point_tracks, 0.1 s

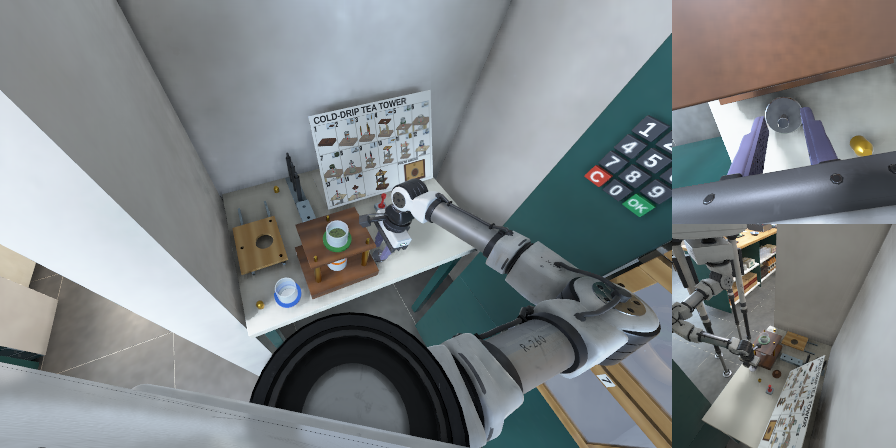R 131 75 770, -16 63 76, -35 -76 55, 34. Base. Head 9 54. Camera 1444, 0 -59 -81
0: (393.5, 222.9, 0.679)
1: (384.1, 256.4, 0.755)
2: (375.9, 241.4, 0.785)
base: (0.000, 0.000, 0.000)
head: (0.163, 0.942)

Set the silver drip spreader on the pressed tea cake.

0: (393.4, 224.2, 0.684)
1: (384.2, 257.4, 0.760)
2: (375.9, 242.4, 0.790)
